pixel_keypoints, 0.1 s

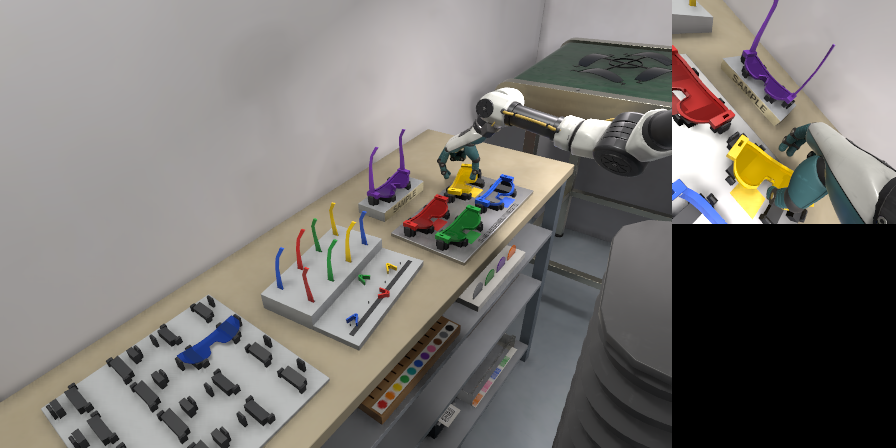R 336 -135 1291, 14 83 54, -89 -14 44, 53, tips 15 13 124, 24 81 125, 6 81 125, -10 41 66, -21 39 59. Base. Camera 697, -9 -82 -56

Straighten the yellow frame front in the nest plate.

R622371507635433507609430506t500500500i500500500m500500501r500500500l500500499 B500500500
